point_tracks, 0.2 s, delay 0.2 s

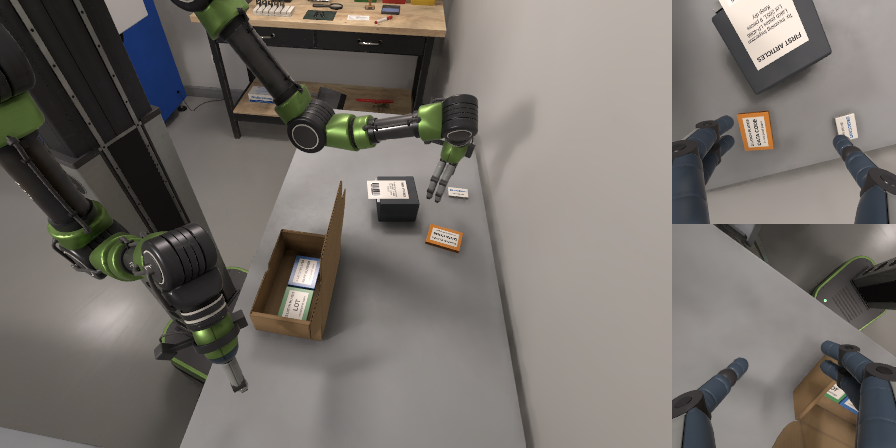R -180 237 597, 0 66 75, -49 -66 57, 79, tips 0 -48 145, 12 48 147, -12 47 147. L 287 -111 917, -4 68 73, 55 -60 58, 108, tips 0 63 145, 12 -62 147, -12 -62 146. Base. Camera 753, 0 -66 -75
0: (213.9, 329.4, 0.507)
1: (241.3, 384.8, 0.569)
2: (223.5, 334.7, 0.626)
3: (0.000, -0.048, 0.145)
4: (0.012, 0.048, 0.147)
5: (-0.012, 0.047, 0.147)
10: (455.5, 143.6, 0.829)
11: (450.7, 169.6, 0.954)
12: (433.1, 194.8, 0.880)
13: (0.000, 0.063, 0.145)
14: (0.012, -0.062, 0.147)
15: (-0.012, -0.062, 0.146)
base: (0.000, 0.000, 0.000)

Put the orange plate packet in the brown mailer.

0: (211.1, 328.6, 0.507)
1: (239.0, 384.4, 0.568)
2: (221.3, 334.1, 0.625)
3: (0.000, -0.049, 0.145)
4: (0.012, 0.048, 0.146)
10: (453.9, 142.4, 0.827)
11: (449.6, 168.5, 0.953)
12: (431.8, 193.9, 0.878)
base: (0.034, 0.005, -0.078)
